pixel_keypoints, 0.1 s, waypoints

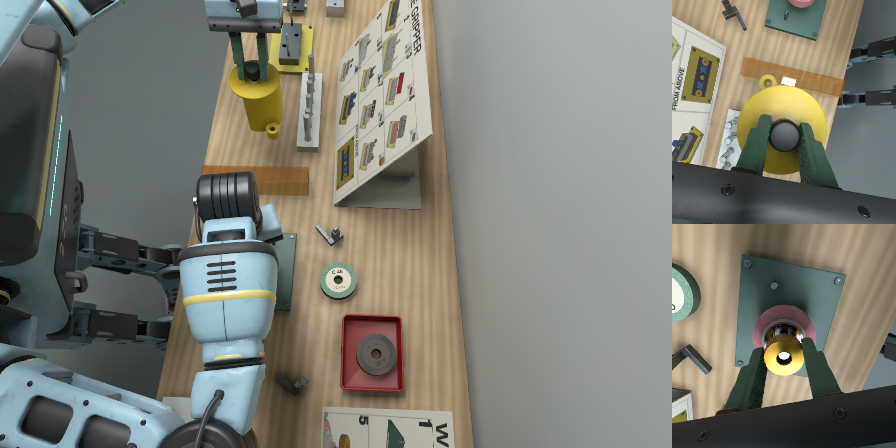R -147 54 718, -3 42 91, -93 31 -17, 35. L -144 -264 691, -3 70 71, -100 -2 -2, 27. Camera 777, 3 -42 -91

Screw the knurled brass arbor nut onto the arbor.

R406501502433530506401555497 L407158499411271500422272499
